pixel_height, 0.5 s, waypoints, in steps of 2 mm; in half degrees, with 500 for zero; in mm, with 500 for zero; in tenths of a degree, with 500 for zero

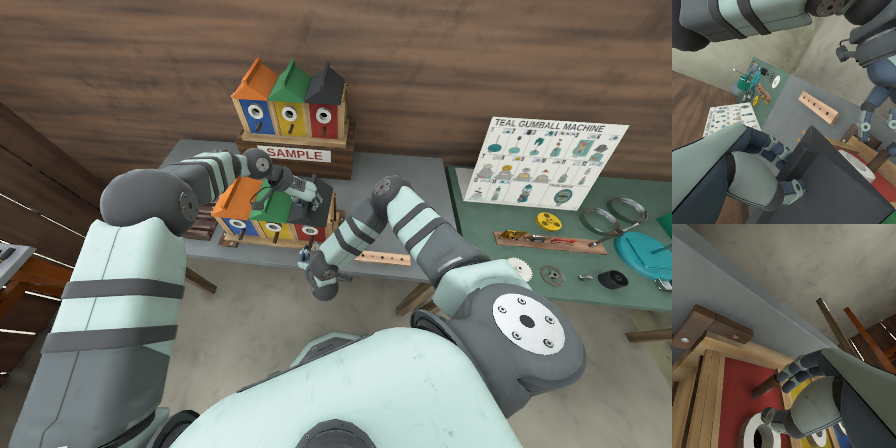R -77 673 335, 2 11 99, -65 76 -7, 30, tips 10 22 104, 18 68 105, 3 63 105, -8 34 54. L -84 540 405, 3 98 19, -99 1 11, 16, tips 12 -25 105, 20 -54 105, 5 -54 105, -8 -34 56. Base. Camera 1518, 0 85 53, 100 0 0

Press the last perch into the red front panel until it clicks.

R313238424504503499484t500501500i500482498m500500500r500500500 L307207484498500501485t504497499i500505498m500500501r500500500 B500500500
